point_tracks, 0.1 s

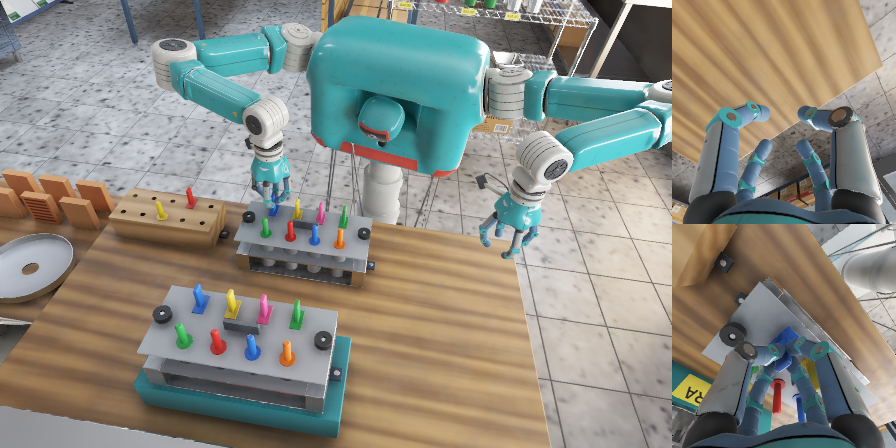R -146 -57 996, -4 71 70, 99 13 -9, 2, tips 0 -8 121, 12 0 123, 0 8 121, -14 0 122. L 340 38 877, -5 71 70, 4 -70 71, 43, tips 0 28 123, 28 0 123, 0 -28 123, -29 0 123. Camera 810, 5 -71 -70
0: (268.3, 155.7, 0.912)
1: (267.4, 197.7, 0.997)
2: (276.8, 198.9, 0.995)
3: (0.000, -0.008, 0.121)
4: (0.012, 0.000, 0.123)
5: (0.000, 0.008, 0.121)
6: (-0.014, 0.000, 0.122)
10: (522.5, 197.8, 0.792)
11: (498.0, 230.7, 0.899)
12: (505.3, 253.5, 0.854)
13: (0.000, 0.028, 0.123)
14: (0.028, 0.000, 0.123)
15: (0.000, -0.028, 0.123)
16: (-0.029, 0.000, 0.123)

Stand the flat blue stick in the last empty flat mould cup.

0: (268.6, 158.2, 0.916)
1: (267.5, 199.8, 1.001)
2: (277.2, 201.1, 0.999)
3: (0.000, -0.010, 0.121)
4: (0.013, 0.000, 0.123)
5: (0.000, 0.009, 0.121)
6: (-0.015, 0.000, 0.122)
10: (522.6, 197.8, 0.792)
11: (498.1, 230.6, 0.899)
12: (505.3, 253.5, 0.854)
15: (0.000, -0.029, 0.123)
